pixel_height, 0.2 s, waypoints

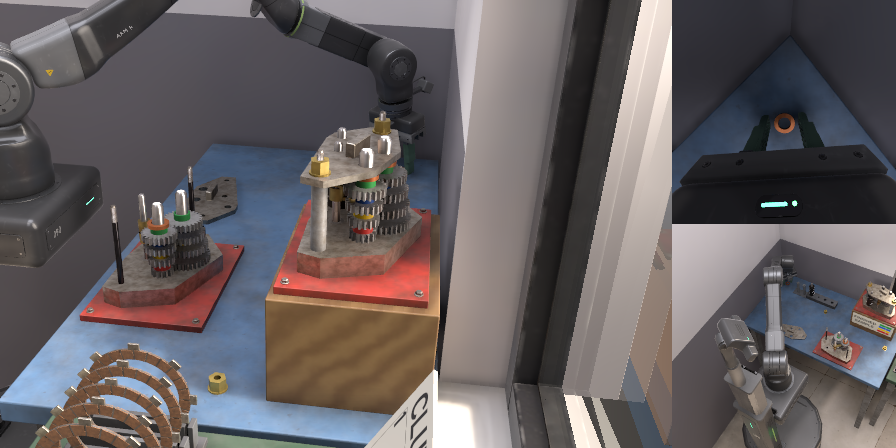R 151 552 1436, 14 98 14, 72 0 -69, 40. Base. Camera 566, 1 44 90, 100 -3 0

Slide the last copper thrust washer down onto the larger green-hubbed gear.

R399164014500500500460 B500500500
